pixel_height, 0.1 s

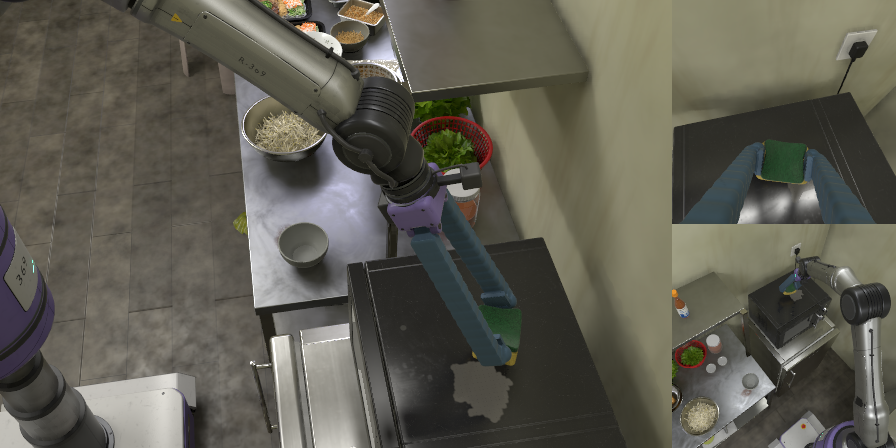R 202 966 585, 44 89 -11, -23 -1 -97, 68. Camera 1402, -3 78 63, 100 4 0

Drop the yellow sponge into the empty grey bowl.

R467298436501496502499
